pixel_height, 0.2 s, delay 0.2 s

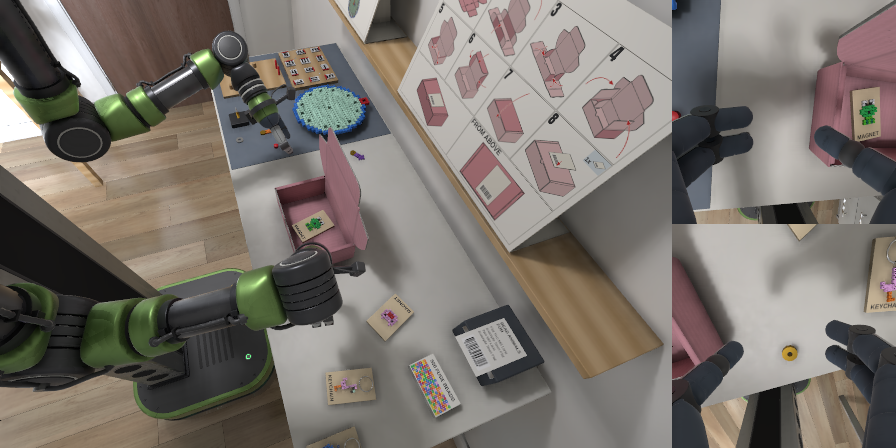R -11 610 212, 9 100 -2, 12 -3 -99, 70, tips 0 -44 146, 12 43 147, -12 43 146. L -104 604 606, 39 92 -7, 33 -21 -92, 46, tips 0 32 129, 12 -31 130, -12 -31 130. Base. Camera 723, 3 85 53, 100 -3 0

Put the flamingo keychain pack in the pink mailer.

R331353093500507503501t500501500i500501500 L287145118500500500501t500501501i500500500m500499500 B500500500
